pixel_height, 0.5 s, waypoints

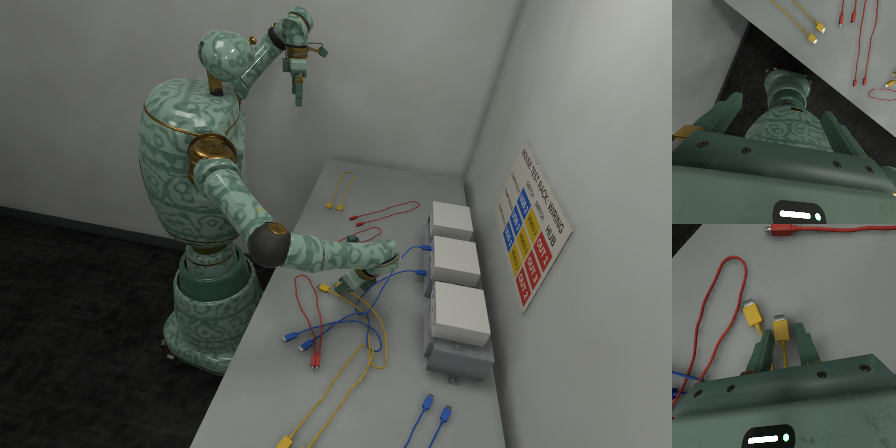R 78 774 732, -39 86 32, 65 1 76, 31. L -99 400 1208, 0 100 0, 18 0 -98, 110. Base. Camera 793, 4 60 80, 100 -7 0

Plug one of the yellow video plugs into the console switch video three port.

R343285016500500500469 L296095394500500500500 B501500500
